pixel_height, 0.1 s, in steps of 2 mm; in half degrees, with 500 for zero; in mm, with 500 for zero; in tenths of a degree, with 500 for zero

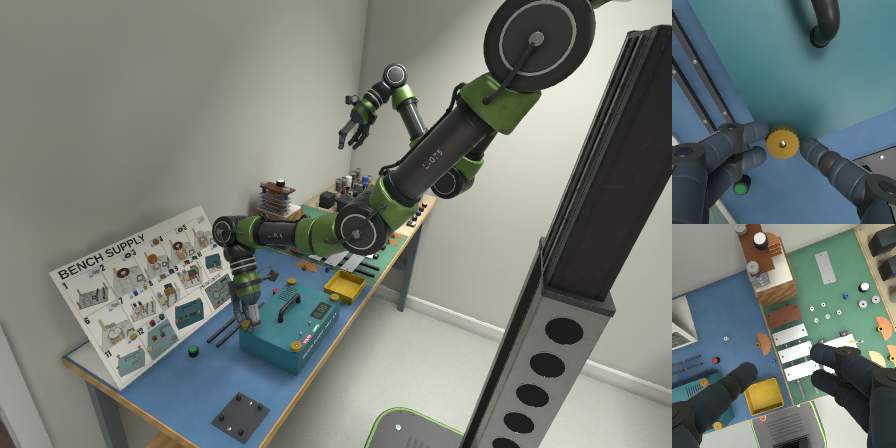R 67 314 1171, -32 93 20, 65 6 76, 42, tips 0 -30 145, 12 29 147, -12 29 146. L -163 658 705, -1 100 1, 57 1 -82, 25, tips 0 21 145, 12 -21 146, -12 -21 146. Base. Camera 1556, 4 46 89, 100 -9 0

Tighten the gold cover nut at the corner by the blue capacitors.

R347143621500500500499t500500500i500500500m500500500 L246319452503485503502t500501501i500500500m500499500 B500500500
